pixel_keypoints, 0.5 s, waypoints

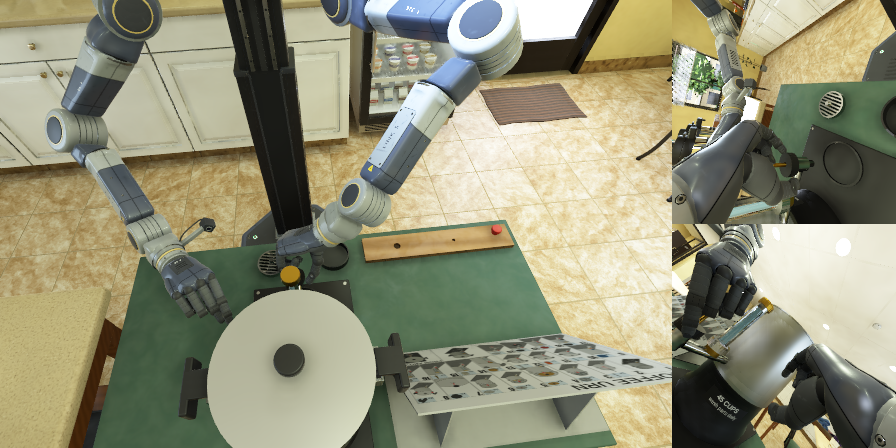R -207 172 647, 48 87 11, 52 -18 -84, 27, tips 15 18 124, 15 76 125, 6 43 74, -10 40 66, -22 39 60. L -81 103 723, -13 85 51, 93 28 -23, 25, tips 15 -19 124, 15 -75 125, 6 -43 73, -10 -40 64, -21 -39 57. Base. Camera 807, -2 -59 -81

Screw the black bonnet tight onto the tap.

R352555500384637496390639504t500500500i500500500m500500499r500500500l500501499 L437504493466566514450581481t500501500i500500500m500500501r500500501l500500503 B500500500
